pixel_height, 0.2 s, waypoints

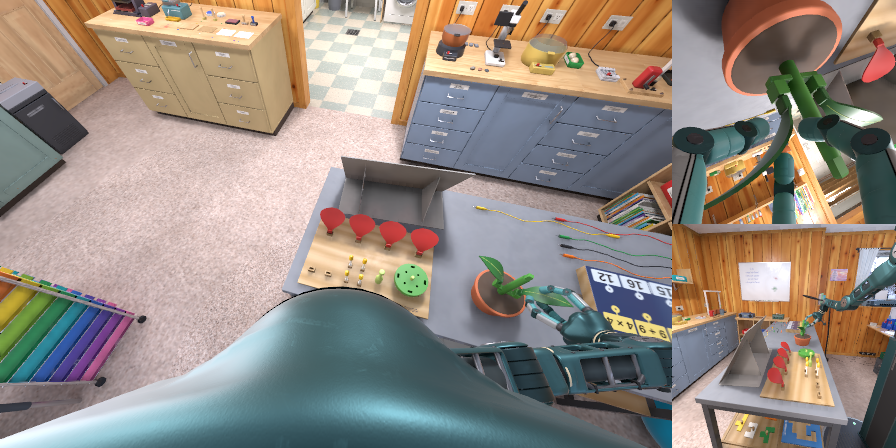R 545 659 174, -14 60 79, -58 -70 42, 29, tips 0 -23 152, 20 11 152, -20 11 152. Base. Camera 819, 0 85 53, 100 0 0

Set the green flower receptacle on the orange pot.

R552308175500500500498t500502500i499499500m501499500 B500500500
